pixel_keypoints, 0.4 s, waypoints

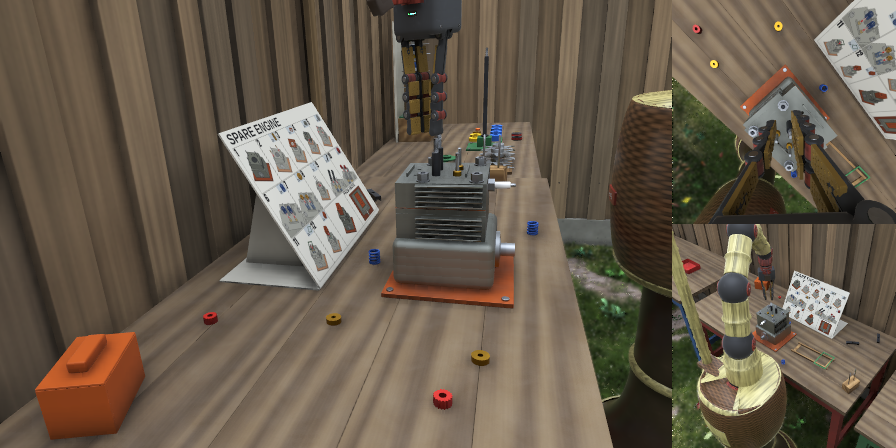R 138 -155 761, 7 94 33, -54 -24 80, 21. Base. Camera 381, -7 -94 -33

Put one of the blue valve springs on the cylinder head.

R637206580652324576621323575 B500500500
